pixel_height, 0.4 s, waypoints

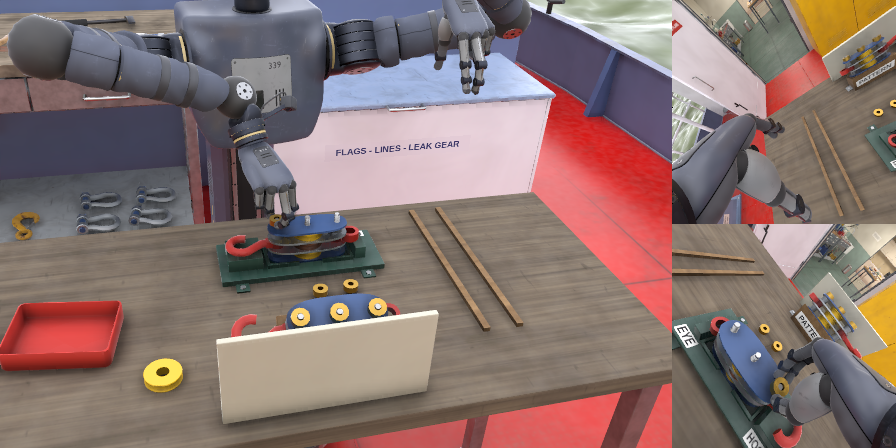R -81 636 1013, -1 100 0, 63 0 -78, 19, tips 14 29 124, 24 63 125, 6 63 125, -10 43 56, -22 42 51. L 226 403 1135, 0 100 0, -36 0 93, 96, tips 15 12 123, 23 -106 124, 6 -106 125, -10 -40 66, -21 -39 60. Base. Camera 734, 2 54 84, 100 -4 0

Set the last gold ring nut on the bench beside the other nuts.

R276215100500444499485t501512497i499493498m500494498r500500500l500500500 L453074331t500500500i500500500m500500500r500500500l500500500
